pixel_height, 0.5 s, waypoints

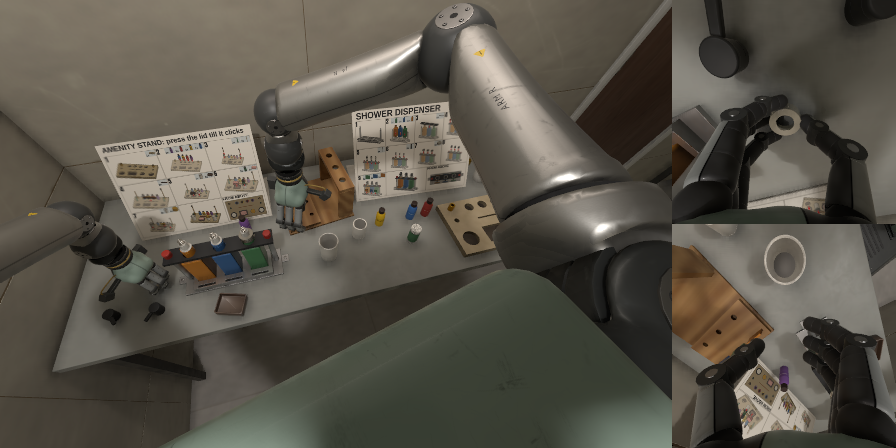R -102 576 426, 0 100 0, -24 0 -97, 44, tips 0 -32 145, 23 30 147, 0 30 147, -23 30 147. L -523 725 297, 0 100 0, -97 0 25, 31, tips 0 26 144, 23 -5 146, 0 -22 146, -23 -8 146. Base. Head -26 55. Camera 743, 0 82 57, 100 0 0

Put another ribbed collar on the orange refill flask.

R297215168500500500499t500500500i500500500m500500500r500501500 L143274071500493500485t500484495i500508497m500508497r500508497 B500500500
